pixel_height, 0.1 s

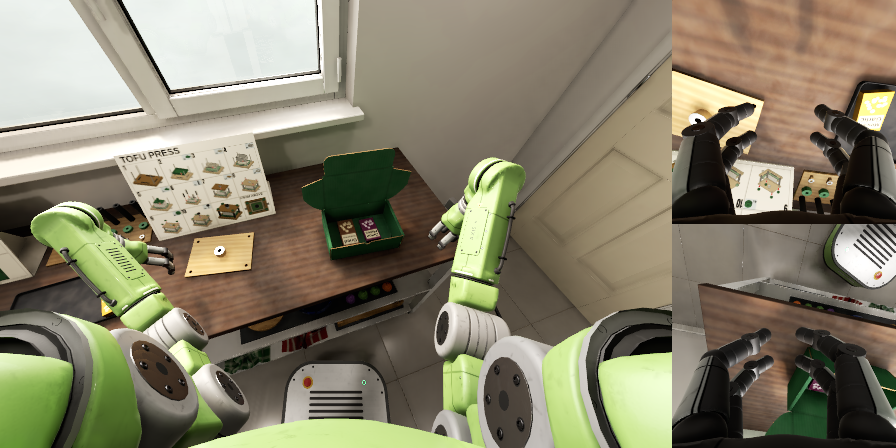R 320 583 372, -2 100 9, -85 3 -52, 27, tips 18 -21 147, 18 21 147, -18 21 146, -18 -21 147. L -523 624 281, -1 100 6, -90 2 -44, 67, tips 19 41 146, 18 -41 147, -18 -41 146, -18 41 146. Base. Head 0 54. Camera 722, 0 81 59, 100 0 0

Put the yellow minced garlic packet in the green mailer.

R443236140500500500501t500500501i500500500m500500500r500500500 L132277096498496501501t500501500i500500500m500500500r500501500 B500500500
